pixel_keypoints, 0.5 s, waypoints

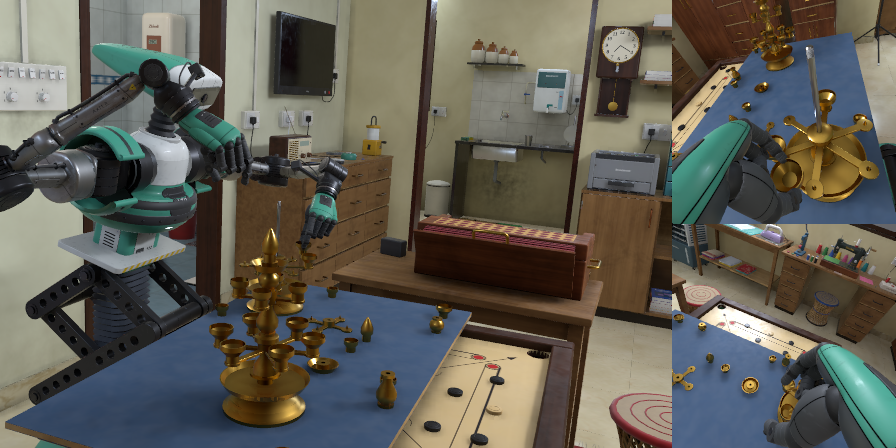R -196 -88 1239, 8 85 51, 93 12 -34, 28, tips 15 17 124, 15 77 126, 7 44 74, -10 40 66, -22 39 60. L -84 46 1739, -40 91 12, -15 -20 97, 20, tips 15 -24 124, 14 -74 125, 7 -45 63, -10 -42 56, -22 -42 51. Base. Camera 581, 6 -98 -20

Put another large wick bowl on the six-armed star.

R383337500382426500406431499t500500500i500500500m500500499r500500499l500500500 L477461504460523499461526507t501486496i502514498m500500500r500501501l500500500 B500500500
